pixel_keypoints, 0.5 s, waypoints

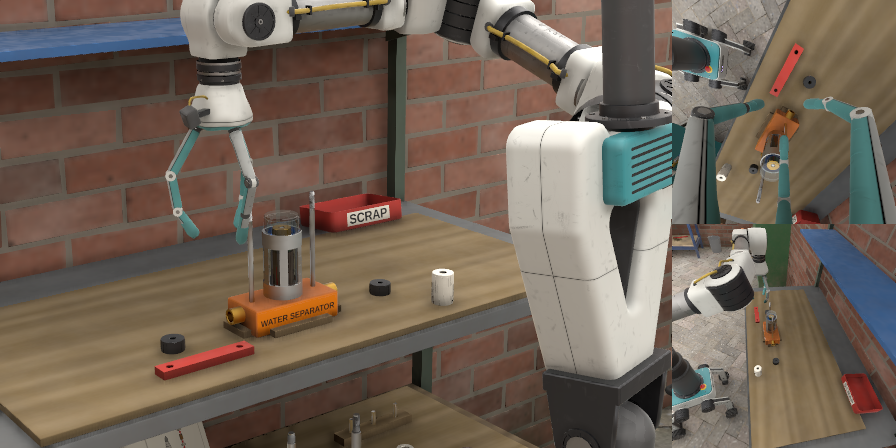R -154 6 1546, 1 96 28, -60 -22 77, 69, tips 0 -41 200, 35 20 199, -35 21 199. Base. Camera 637, -1 -96 -29

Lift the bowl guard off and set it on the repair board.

R423258528444393527408377528t500500500i500500500m500500500 B500500500
